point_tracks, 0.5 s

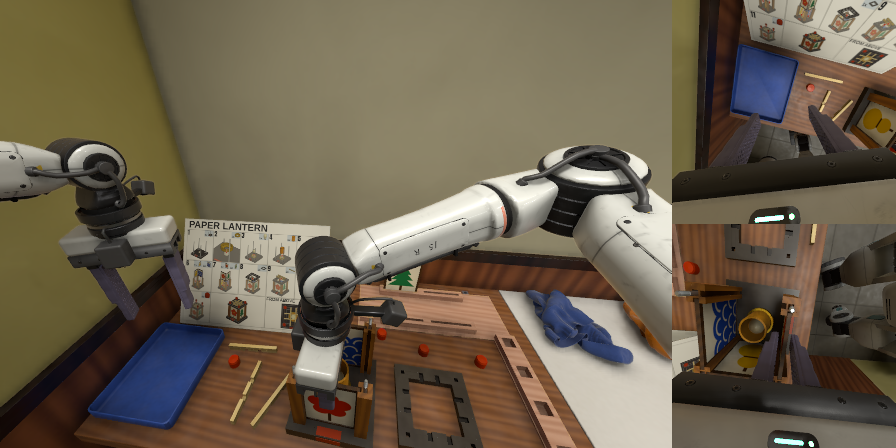R -12 276 400, 0 87 50, -19 49 -85, 20. L -320 147 441, 0 87 50, 96 -14 23, 80. Base. Camera 1374, 0 -87 -50
0: (326.3, 345.5, 0.340)
1: (330.3, 378.0, 0.417)
2: (325.2, 403.9, 0.383)
10: (131.5, 250.4, 0.381)
11: (189.5, 298.2, 0.453)
12: (127.2, 310.0, 0.429)
base: (0.000, 0.000, 0.000)

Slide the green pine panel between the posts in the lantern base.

0: (326.2, 335.3, 0.330)
1: (330.5, 370.5, 0.407)
2: (325.2, 396.4, 0.373)
